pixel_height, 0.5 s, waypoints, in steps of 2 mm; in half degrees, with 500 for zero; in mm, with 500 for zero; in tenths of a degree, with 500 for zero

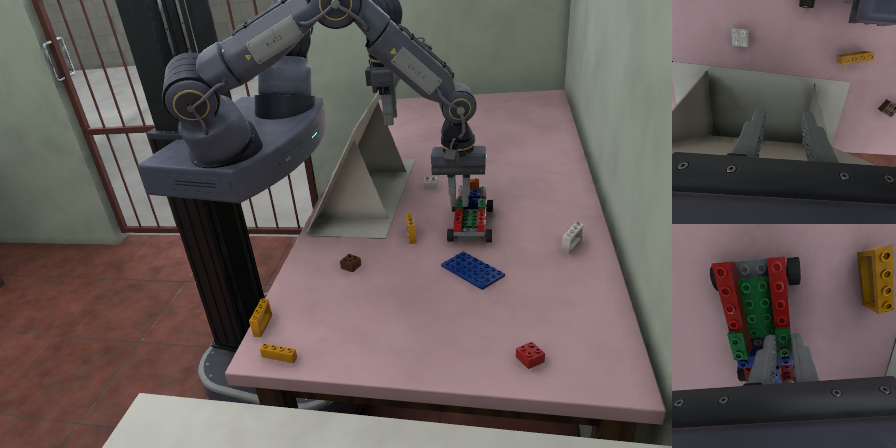R 192 612 1096, 0 100 0, -97 0 24, 16. L 65 446 1227, 0 100 0, -25 0 -97, 38. Base. Camera 1417, -7 50 86, 99 14 0

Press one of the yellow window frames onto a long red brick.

R457194409500499500508 L390115486501499500500 B500500500
